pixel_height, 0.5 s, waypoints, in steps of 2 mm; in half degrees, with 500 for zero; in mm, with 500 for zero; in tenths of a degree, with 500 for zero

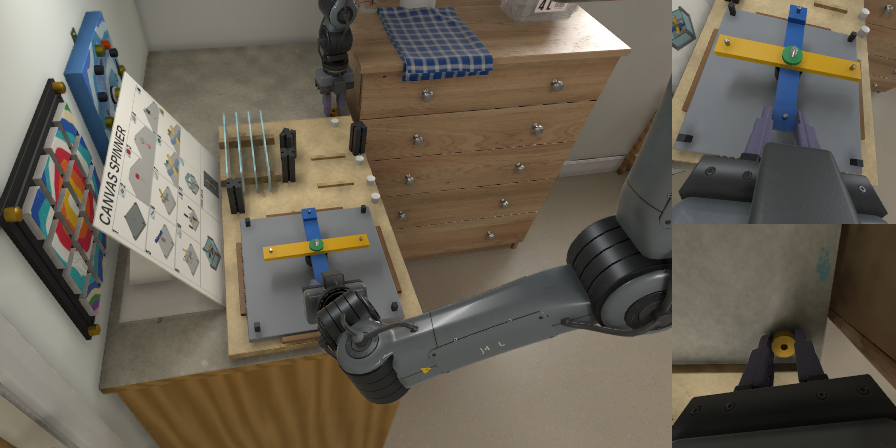R 23 756 1108, 1 100 0, 93 -1 36, 28. L 9 684 463, -14 68 72, 98 0 19, 29. Base. Camera 1572, 3 74 67, 100 -4 0

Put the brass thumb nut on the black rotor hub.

R333105415500500500472 L325286444500500500471 B500500500
